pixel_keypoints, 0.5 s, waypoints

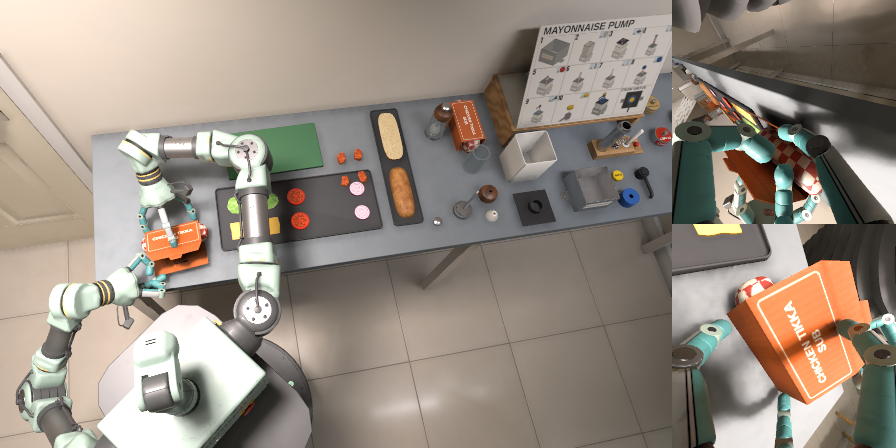R -440 14 1373, 16 83 53, -63 50 -59, 128, tips 0 -72 147, 63 36 146, -62 36 146. L -456 139 1342, 58 -15 80, -61 58 54, 10, tips 0 1 147, 16 -10 108, -17 -10 108. Base. Camera 1374, 9 -35 -93

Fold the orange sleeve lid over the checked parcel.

R320449498357487498314527503t500500500i500500500m500500500 L275581508318562497321556498t500498499i500500500m500500501 B500500500
